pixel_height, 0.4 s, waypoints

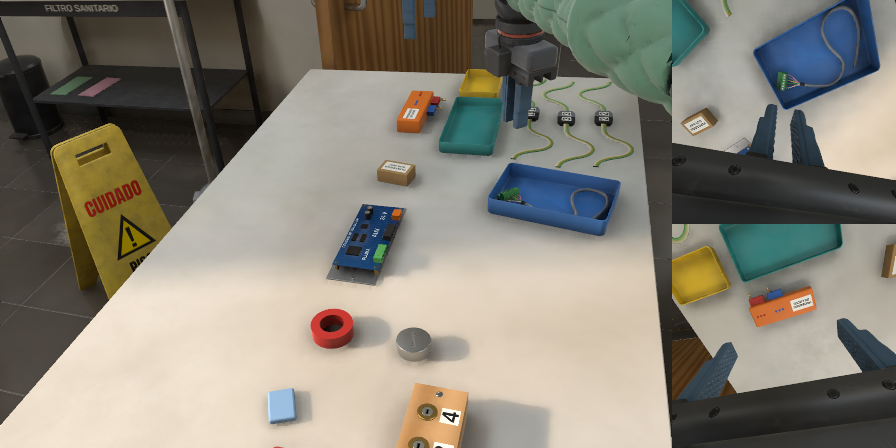R 118 402 1206, 0 100 0, -40 0 -92, 110. L 226 454 887, 0 100 0, 37 1 -93, 17. Camera 607, -6 58 82, 99 10 0

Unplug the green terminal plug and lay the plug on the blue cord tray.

R419020205500500500500 L514115154500500500500
